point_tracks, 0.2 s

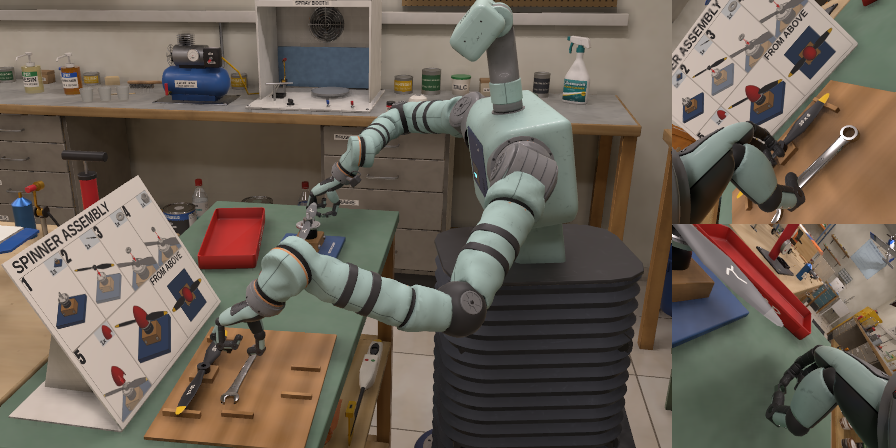R -34 -17 1868, 1 93 37, -98 -6 18, 4, tips 15 26 90, 16 47 92, 6 38 54. L -159 217 1195, 0 93 37, 98 7 -18, 14, tips 14 -20 91, 14 -58 91, 5 -37 62. Base. Camera 683, -1 -93 -36
0: (320.8, 172.1, 1.824)
1: (326.2, 216.8, 1.866)
2: (317.2, 216.2, 1.870)
3: (0.015, 0.026, 0.090)
4: (0.016, 0.047, 0.092)
5: (0.006, 0.038, 0.054)
10: (234.5, 288.9, 1.151)
11: (248.5, 355.1, 1.192)
12: (228.6, 353.1, 1.199)
13: (0.014, -0.020, 0.091)
14: (0.014, -0.058, 0.091)
15: (0.005, -0.037, 0.062)
base: (0.000, 0.000, 0.000)

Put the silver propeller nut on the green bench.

0: (320.9, 176.6, 1.829)
1: (325.6, 221.0, 1.871)
2: (318.0, 220.6, 1.875)
3: (0.015, 0.029, 0.089)
4: (0.016, 0.043, 0.090)
5: (0.006, 0.037, 0.053)
10: (234.4, 288.9, 1.152)
11: (248.6, 355.0, 1.193)
12: (228.3, 353.0, 1.199)
14: (0.015, -0.058, 0.092)
